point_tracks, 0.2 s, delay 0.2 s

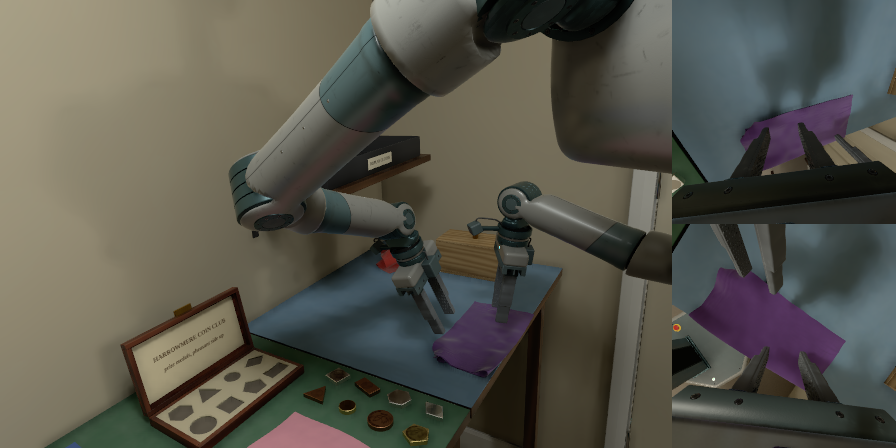R 368 192 1095, -4 93 37, 17 -36 92, 54. L 233 206 1062, 46 82 34, 50 -56 66, 52. Base. Camera 589, -8 -95 -30
0: (507.7, 260.3, 1.051)
1: (501.2, 317.2, 1.061)
2: (496.5, 300.2, 1.129)
10: (420.1, 274.2, 1.021)
11: (447.8, 306.3, 1.085)
12: (436.0, 328.8, 1.038)
base: (0.000, 0.000, 0.000)

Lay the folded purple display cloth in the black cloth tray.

0: (512.2, 266.7, 1.030)
1: (501.1, 324.3, 1.041)
2: (503.3, 306.7, 1.109)
10: (429.7, 268.2, 1.057)
11: (456.3, 304.8, 1.111)
12: (443.6, 324.5, 1.057)
